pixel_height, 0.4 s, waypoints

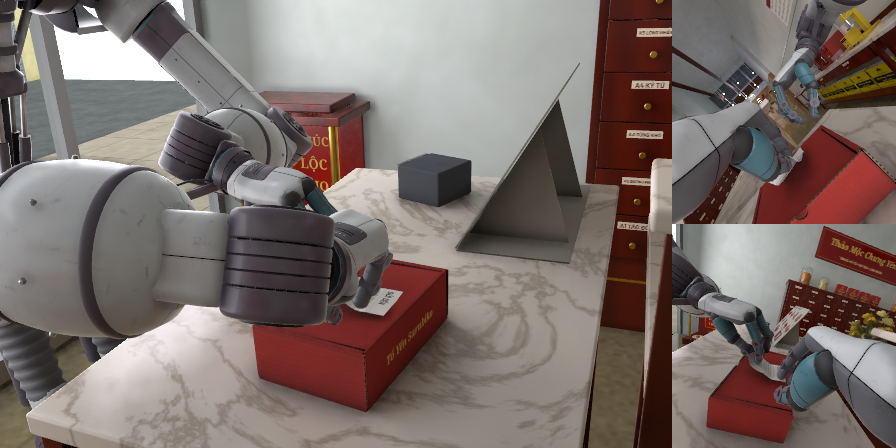R -14 346 663, -4 86 51, 59 -39 71, 13, tips 21 41 154, 30 75 154, 6 74 155. L -32 354 780, 54 82 -17, -60 52 61, 0, tips 21 -51 152, 30 -66 154, 6 -65 154. Base. Camera 482, -2 36 93, 100 6 0

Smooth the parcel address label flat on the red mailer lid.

R341298136t500500500m500500500 L324262129500516500500t502492497i499507498m500502499 B500500500
